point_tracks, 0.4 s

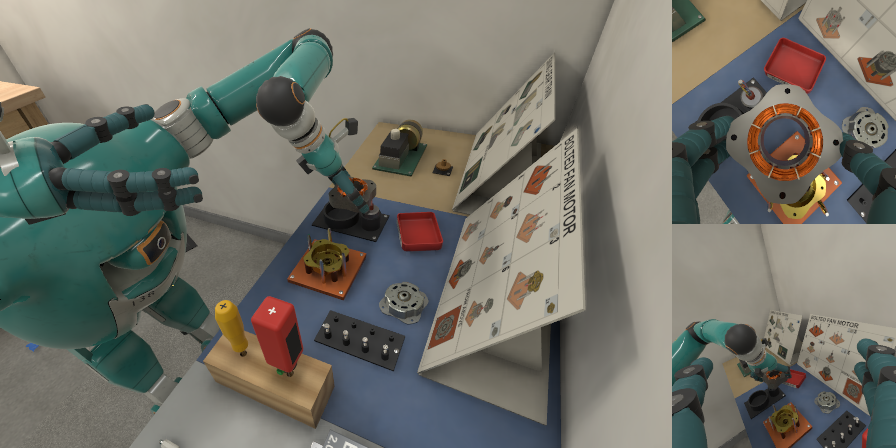R -184 -80 374, 82 -35 46, 56 63 -53, 126, tips 0 -75 146, 12 74 147, -12 74 147. L 30 -64 710, 49 52 70, 38 59 -71, 89, tips 0 55 146, 12 -52 147, -12 -52 147. Base. Camera 1387, -6 -75 -66
0: (18.0, 179.4, 0.320)
1: (139.5, 113.3, 0.413)
2: (182.1, 186.4, 0.335)
3: (0.000, -0.075, 0.146)
4: (0.012, 0.074, 0.147)
5: (-0.012, 0.074, 0.147)
10: (318.6, 150.5, 0.626)
11: (362.2, 206.1, 0.671)
12: (339.4, 176.9, 0.748)
13: (0.000, 0.055, 0.146)
14: (0.012, -0.052, 0.147)
15: (-0.012, -0.052, 0.147)
base: (0.000, 0.000, 0.000)

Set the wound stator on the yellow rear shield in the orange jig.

0: (17.5, 179.8, 0.320)
1: (139.1, 113.5, 0.413)
2: (181.6, 186.7, 0.336)
10: (287.9, 181.9, 0.613)
11: (332.4, 234.9, 0.662)
12: (315.8, 205.9, 0.730)
13: (0.000, 0.017, 0.141)
14: (0.012, -0.021, 0.144)
15: (-0.012, -0.021, 0.144)
